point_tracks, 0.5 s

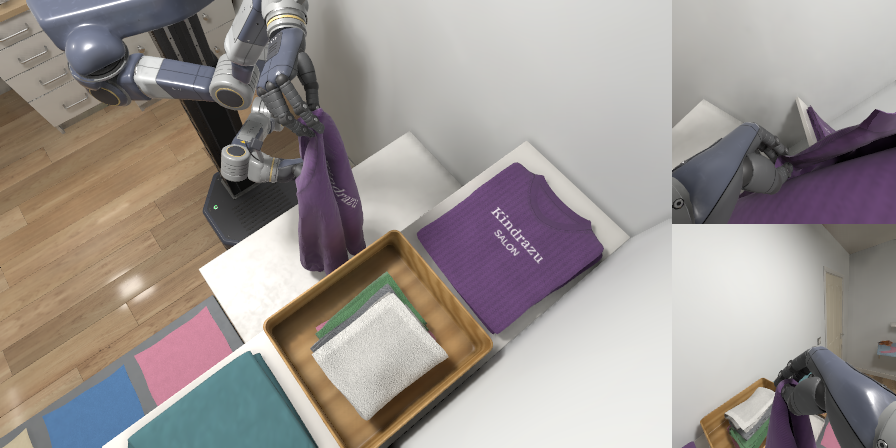R -27 -154 615, 51 79 33, -53 59 -61, 0, tips 14 55 118, 23 58 126, 3 60 126, -13 51 122, -28 52 109. L -12 -81 978, 72 68 -12, -67 63 -40, 0, tips 17 -46 121, 21 -59 126, 4 -55 124, -12 -53 122, -28 -54 110. Base. Camera 1286, 0 -37 -93
0: (272.4, 46.0, 0.575)
1: (320.7, 117.9, 0.621)
2: (313.3, 123.8, 0.609)
3: (0.014, 0.055, 0.118)
4: (0.023, 0.058, 0.126)
5: (0.003, 0.060, 0.126)
6: (-0.013, 0.051, 0.122)
7: (-0.028, 0.052, 0.109)
10: (294.5, 156.0, 0.993)
11: (327.2, 191.7, 0.974)
12: (332.8, 186.7, 0.982)
13: (0.017, -0.046, 0.121)
14: (0.021, -0.059, 0.126)
15: (0.004, -0.055, 0.124)
16: (-0.012, -0.053, 0.122)
17: (-0.028, -0.054, 0.110)
base: (0.000, 0.000, 0.000)

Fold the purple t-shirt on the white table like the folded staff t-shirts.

0: (267.1, 48.7, 0.574)
1: (317.6, 119.0, 0.622)
2: (310.6, 125.1, 0.609)
3: (0.020, 0.075, 0.104)
4: (0.019, 0.033, 0.115)
5: (0.005, 0.047, 0.120)
6: (-0.013, 0.050, 0.122)
10: (299.9, 150.1, 0.991)
11: (329.9, 188.2, 0.972)
12: (335.9, 183.4, 0.979)
13: (0.018, -0.062, 0.114)
14: (0.020, -0.043, 0.119)
15: (0.004, -0.051, 0.122)
